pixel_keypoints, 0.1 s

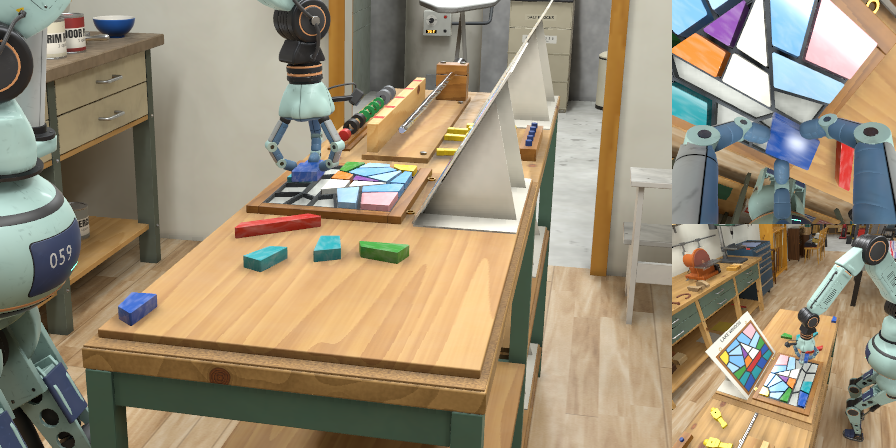R -44 -93 1770, 5 96 28, -21 28 -94, 40, tips 0 -25 132, 27 12 132, -27 12 132. Base. Camera 519, 0 -95 -30

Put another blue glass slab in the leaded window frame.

R460314528467411524461420532t500505498i481496490m517496492 B500500500
